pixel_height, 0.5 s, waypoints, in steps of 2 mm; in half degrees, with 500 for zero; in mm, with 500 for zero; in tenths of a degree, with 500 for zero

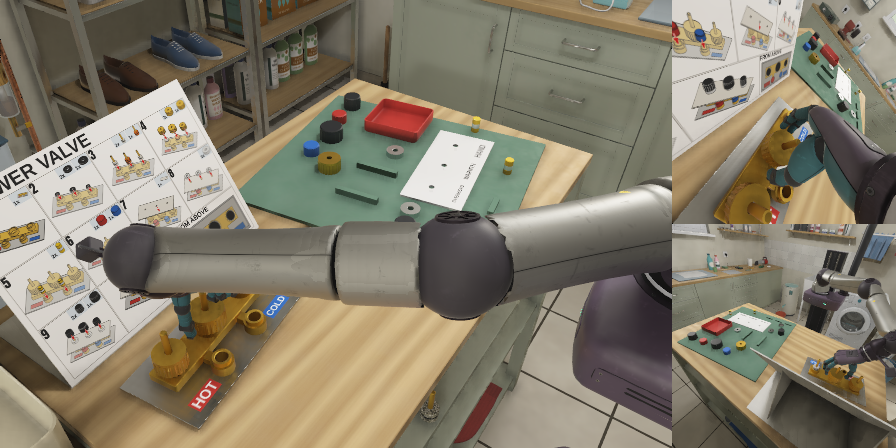R -197 658 588, 0 100 -1, 33 1 95, 68, tips 14 5 124, 24 87 125, 6 89 125, -10 41 59, -22 41 53. Base. Camera 1577, 0 64 77, 100 0 0

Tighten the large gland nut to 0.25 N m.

R205308460500372501495t501502500i499499500m501498500r500500506l500499505 B500500500
